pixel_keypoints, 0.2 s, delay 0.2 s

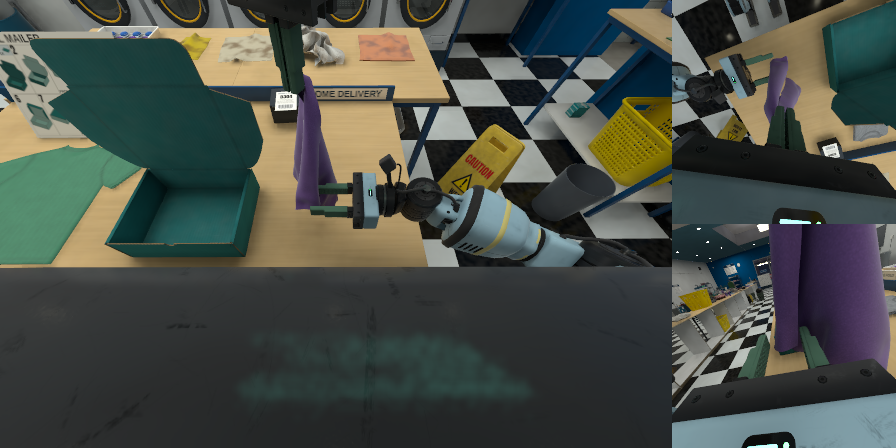R -39 -50 462, -100 -1 4, 3 -86 51, 43. L -58 -193 302, 0 50 87, -86 -45 25, 2. Base. Head 0 60. Camera 560, 0 -50 -87

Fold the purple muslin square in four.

R536461503478478507480445499 L435106501451283499462288503 B500500500
